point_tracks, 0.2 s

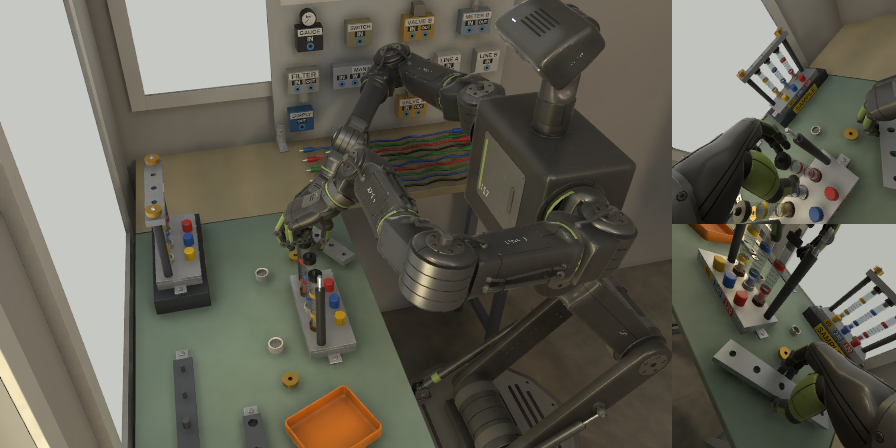R -43 25 1459, -3 80 60, -73 40 -56, 30, tips 15 24 124, 23 69 125, 6 69 125, -10 43 56, -22 42 51. L -59 37 1237, -4 77 63, 99 10 -6, 39, tips 15 -20 124, 24 -74 125, 6 -74 125, -10 -40 66, -21 -39 60. Base. Camera 959, 0 -78 -63
0: (316.5, 190.4, 1.387)
1: (324.1, 229.5, 1.473)
2: (307.8, 238.5, 1.445)
3: (0.015, 0.024, 0.124)
4: (0.023, 0.069, 0.125)
5: (0.006, 0.069, 0.125)
6: (-0.010, 0.043, 0.056)
7: (-0.022, 0.042, 0.051)
10: (305.1, 192.5, 1.161)
11: (319.9, 243.8, 1.235)
12: (289.6, 240.9, 1.239)
13: (0.015, -0.020, 0.124)
14: (0.024, -0.074, 0.125)
15: (0.006, -0.074, 0.125)
16: (-0.010, -0.040, 0.066)
17: (-0.021, -0.039, 0.060)
base: (0.000, 0.000, 0.000)

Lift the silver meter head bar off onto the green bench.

0: (317.0, 193.8, 1.393)
1: (322.2, 233.9, 1.475)
2: (310.7, 240.2, 1.455)
3: (0.018, 0.053, 0.115)
4: (0.022, 0.054, 0.121)
5: (0.005, 0.055, 0.120)
6: (-0.010, 0.044, 0.056)
7: (-0.021, 0.042, 0.051)
10: (305.1, 192.9, 1.162)
11: (320.0, 244.3, 1.236)
12: (289.5, 241.3, 1.240)
13: (0.015, -0.019, 0.124)
17: (-0.021, -0.039, 0.059)
